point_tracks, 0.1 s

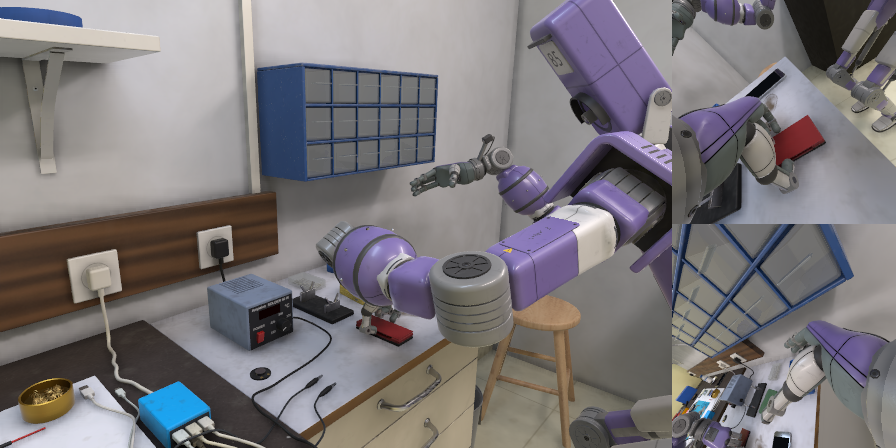R 263 -107 1226, -60 46 -65, -75 -5 66, 96, tips 15 -12 123, 21 106 124, 4 106 125, -13 107 122. L 94 212 908, 1 97 24, -70 18 -69, 31, tips 16 -15 108, 16 -79 108, 6 -43 72, -10 -41 64. Camera 1180, -1 -97 -24
0: (450.7, 166.7, 1.305)
1: (451.4, 183.3, 1.188)
2: (413.2, 183.8, 1.264)
3: (0.015, -0.012, 0.123)
4: (0.021, 0.106, 0.124)
5: (0.004, 0.106, 0.125)
6: (-0.013, 0.107, 0.122)
10: (382.7, 272.0, 0.879)
11: (373.7, 332.6, 0.890)
12: (389.4, 324.0, 0.925)
13: (0.016, -0.015, 0.108)
14: (0.016, -0.079, 0.108)
15: (0.006, -0.043, 0.072)
16: (-0.010, -0.041, 0.064)

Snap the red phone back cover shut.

0: (450.6, 166.7, 1.305)
1: (451.4, 183.2, 1.188)
2: (413.2, 183.8, 1.264)
10: (382.7, 271.9, 0.879)
11: (373.6, 332.6, 0.890)
12: (389.5, 323.9, 0.926)
14: (0.015, -0.079, 0.108)
15: (0.006, -0.043, 0.074)
16: (-0.010, -0.041, 0.065)
